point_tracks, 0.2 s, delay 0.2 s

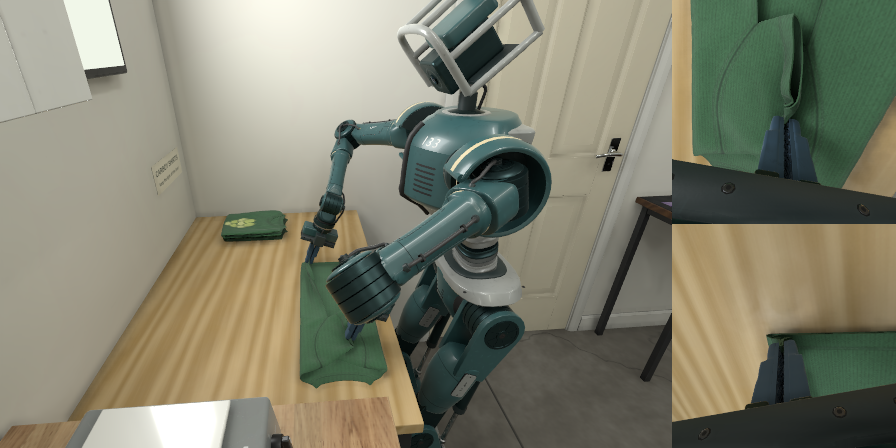R -87 115 1202, -35 85 39, 93 29 22, 3. L 37 266 886, -35 85 38, 93 28 23, 3. Base. Camera 1458, -2 -90 -44
0: (320.8, 227.2, 1.155)
1: (305.3, 257.1, 1.199)
2: (311.9, 259.0, 1.204)
10: (369.5, 294.0, 0.840)
11: (354.8, 333.5, 0.889)
12: (345.9, 331.5, 0.884)
base: (0.000, 0.000, 0.000)

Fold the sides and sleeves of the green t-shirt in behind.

0: (320.9, 227.2, 1.155)
1: (303.4, 256.6, 1.198)
2: (313.8, 259.5, 1.205)
10: (369.5, 294.1, 0.840)
11: (357.2, 334.1, 0.891)
12: (343.4, 331.0, 0.882)
